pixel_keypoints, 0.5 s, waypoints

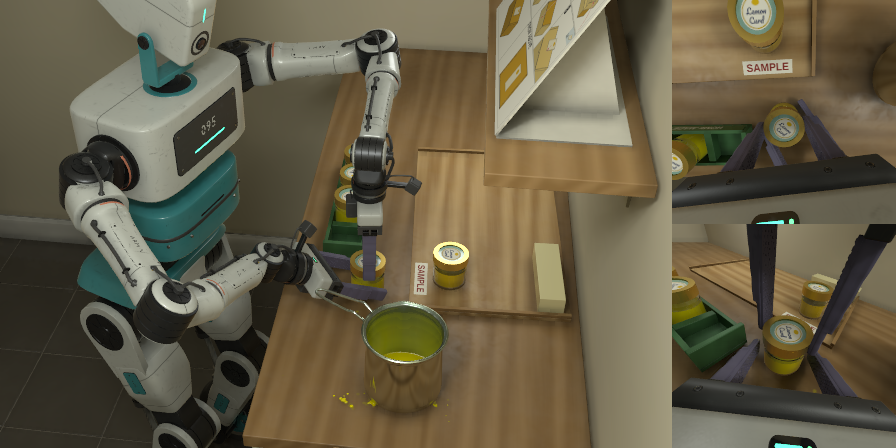R 66 114 1918, 78 16 60, 43 55 -71, 88. L 66 76 1888, 1 79 61, 0 61 -79, 71. Base. Camera 1290, -1 -79 -61

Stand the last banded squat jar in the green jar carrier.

R475567491510555492533603492 L532467492532558494531520490 B500500500
